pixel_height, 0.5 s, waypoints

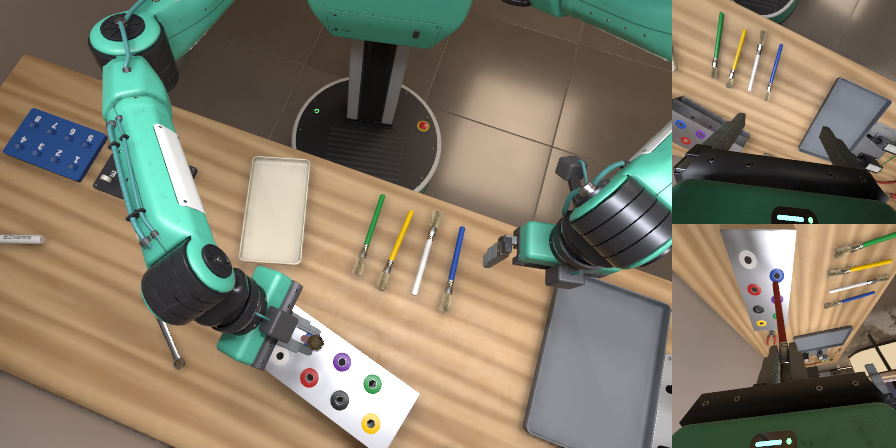R -38 612 28, 54 80 -24, 41 0 91, 15. L 286 611 131, 0 100 0, 99 0 -16, 110. Camera 884, 0 95 30, 100 0 0

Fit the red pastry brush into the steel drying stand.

R298377254488532483485 L530265272
